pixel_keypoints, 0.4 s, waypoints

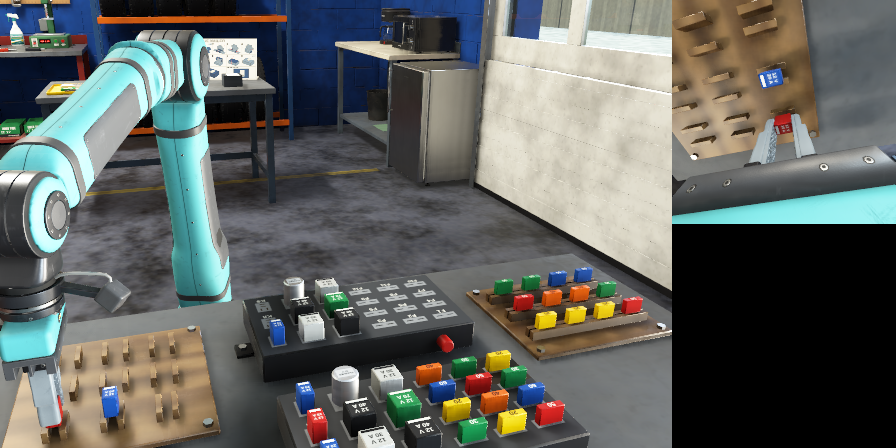R -313 199 666, 0 93 36, 30 34 -89, 22. Camera 460, 0 -93 -36

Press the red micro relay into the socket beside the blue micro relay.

R200575487219716474218733502
